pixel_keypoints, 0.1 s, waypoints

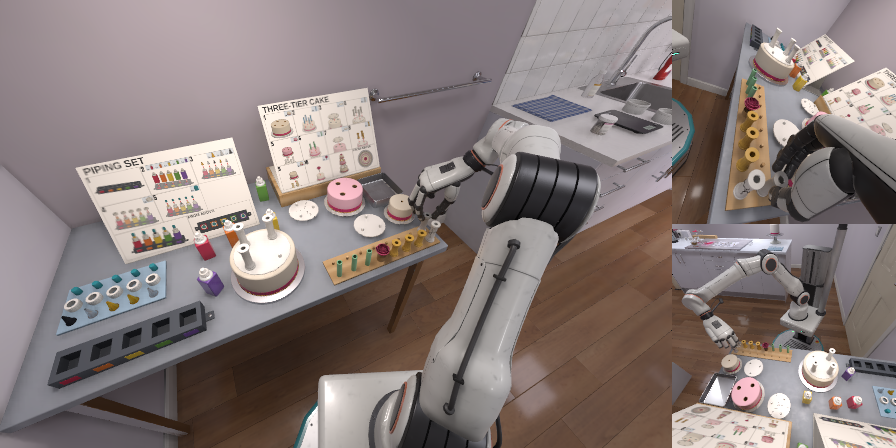R 299 -33 827, 0 70 72, -100 -6 6, 20, tips 21 45 177, 34 85 178, 9 86 178, -14 57 94, -31 56 85. Base. Camera 1460, 0 -70 -72

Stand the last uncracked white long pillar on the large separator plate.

R601439500594484501587483499t501512496i499494498m499495497r500500496l501501496 B501500500
